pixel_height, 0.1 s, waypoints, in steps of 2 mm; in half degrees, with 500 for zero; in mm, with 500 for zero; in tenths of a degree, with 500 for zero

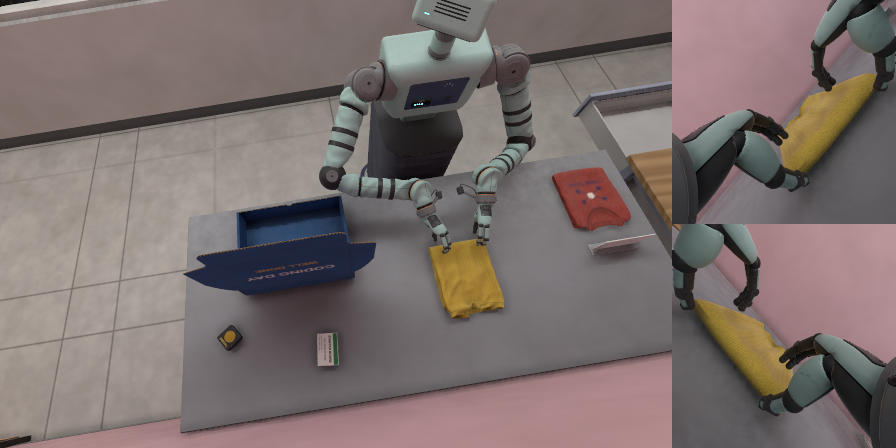R 297 1048 372, 20 86 -46, 34 -50 -79, 52, tips 13 7 104, 18 71 106, 3 72 105. L 422 1044 395, -3 87 -50, 7 50 86, 52, tips 12 -7 105, 17 -72 105, 3 -71 106. Base. Camera 1889, -5 92 40, 100 6 0

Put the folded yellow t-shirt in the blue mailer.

R440244420500500500501t500501500i500499500m500499500 L476237420499501501501t500500500i500500500m500500500 B500500501
